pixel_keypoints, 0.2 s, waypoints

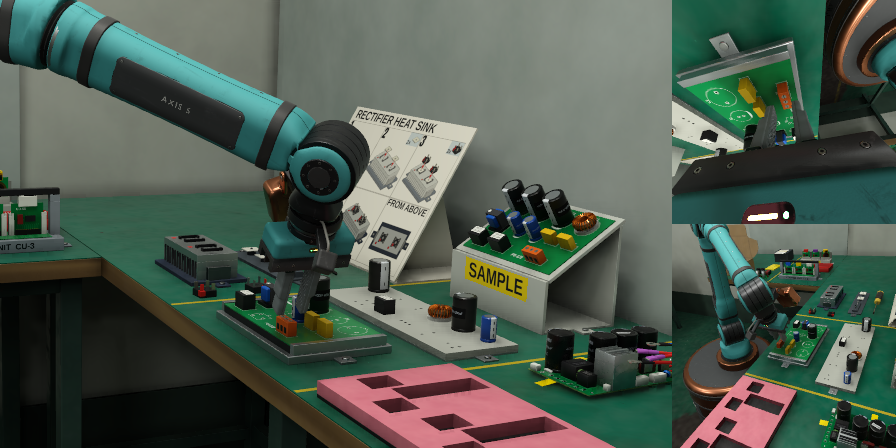R -60 105 1487, -23 81 54, -89 4 -45, 23. Camera 442, 4 -98 -18

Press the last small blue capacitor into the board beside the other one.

R553488508569597503534593520
